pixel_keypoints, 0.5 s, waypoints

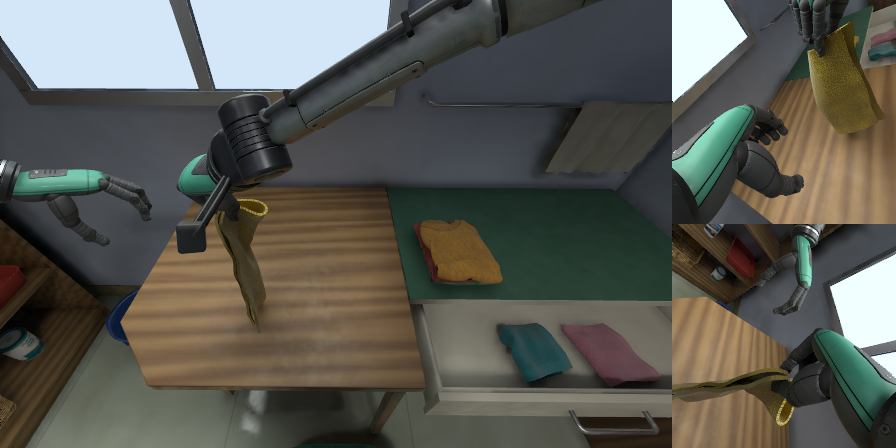R -180 -19 438, -1 42 91, -93 -33 14, 0, tips 16 35 125, 17 50 124, 7 45 63, -10 43 56, -22 42 51. L -376 3 474, 26 69 68, -73 60 -32, 60, tips 15 -9 125, 21 -84 125, 4 -84 125, -13 -84 121, -28 -87 109. Base. Head 0 41. Camera 1377, 0 -71 -70

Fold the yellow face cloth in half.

R339422503388491497379483502t504538481i507470481m500500500r500500500l501499501 L223418501264523499311481502t500499500i500500500m500500500r500500500l500501500 B500500500 E500500
